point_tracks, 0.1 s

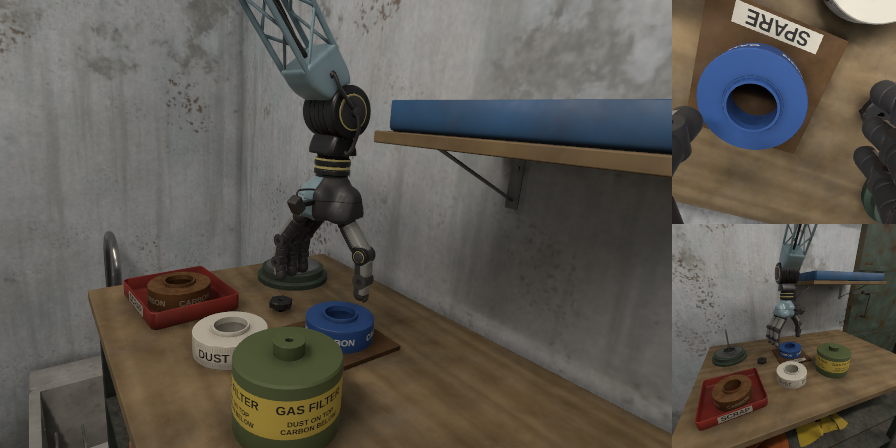R -20 90 726, -8 97 23, -80 -20 56, 129, tips 0 -77 176, 30 74 179, 0 75 178, -30 74 179. Camera 379, 6 -97 -24
0: (328.3, 207.5, 0.698)
1: (359.0, 287.0, 0.685)
2: (291.5, 264.0, 0.768)
3: (0.000, -0.077, 0.176)
4: (0.030, 0.074, 0.179)
5: (0.000, 0.075, 0.178)
6: (-0.030, 0.074, 0.179)

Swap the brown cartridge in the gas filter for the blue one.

0: (348.5, 211.5, 0.687)
1: (380.9, 292.0, 0.675)
2: (309.2, 268.8, 0.756)
3: (0.000, -0.078, 0.176)
6: (-0.030, 0.075, 0.178)
